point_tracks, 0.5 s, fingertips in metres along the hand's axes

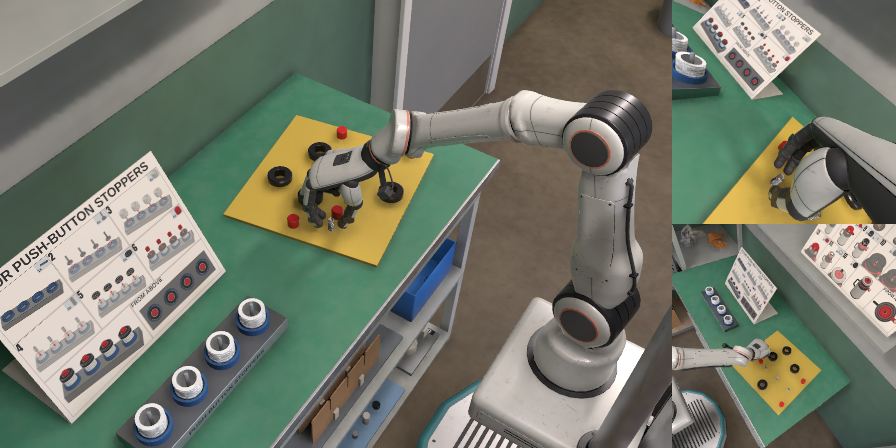R -11 -12 1574, -4 67 75, -97 -20 12, 28, tips 22 41 177, 34 90 178, 9 90 178, -14 57 94, -30 56 85. Base. Camera 1201, 0 -67 -74
0: (332.0, 178.0, 1.485)
1: (340.6, 219.7, 1.571)
2: (319.0, 215.2, 1.577)
3 thumb: (0.022, 0.041, 0.177)
4 index: (0.034, 0.090, 0.178)
5 middle: (0.009, 0.090, 0.178)
6 ring: (-0.014, 0.057, 0.094)
7 little: (-0.030, 0.056, 0.085)
base: (0.000, 0.000, 0.000)

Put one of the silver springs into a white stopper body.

0: (332.1, 177.8, 1.485)
1: (338.5, 219.1, 1.572)
2: (321.0, 215.4, 1.577)
3 thumb: (0.022, 0.045, 0.177)
4 index: (0.034, 0.085, 0.178)
5 middle: (0.009, 0.085, 0.178)
6 ring: (-0.015, 0.057, 0.094)
7 little: (-0.030, 0.055, 0.085)
